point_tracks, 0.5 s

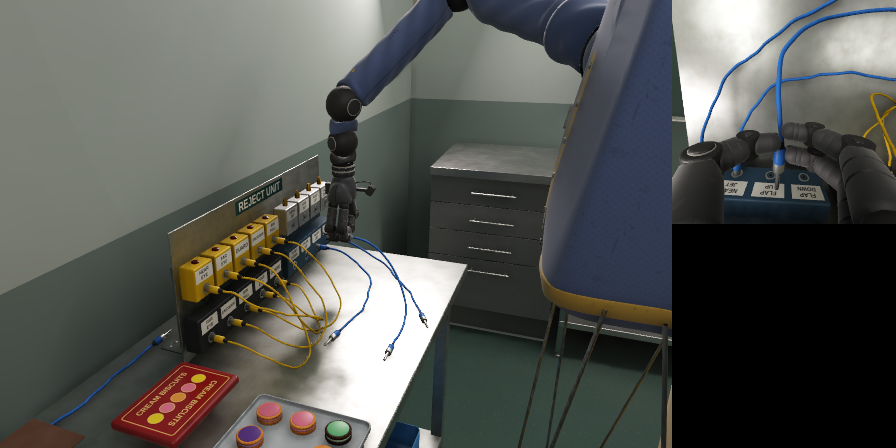R 23 39 1515, 2 94 34, -38 32 -87, 2, tips 0 -15 159, 15 6 160, -15 12 160. Base. Camera 689, -2 -94 -35
0: (342.7, 194.9, 1.474)
1: (344.9, 236.2, 1.525)
2: (341.9, 239.0, 1.506)
3: (0.000, -0.015, 0.159)
4: (0.015, 0.006, 0.160)
5: (-0.015, 0.012, 0.160)
base: (0.000, 0.000, 0.000)

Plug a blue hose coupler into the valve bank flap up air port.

0: (331.4, 216.2, 1.523)
1: (333.5, 255.6, 1.574)
2: (330.7, 258.3, 1.556)
3: (0.000, -0.008, 0.155)
4: (0.015, -0.001, 0.156)
5: (-0.015, 0.005, 0.157)
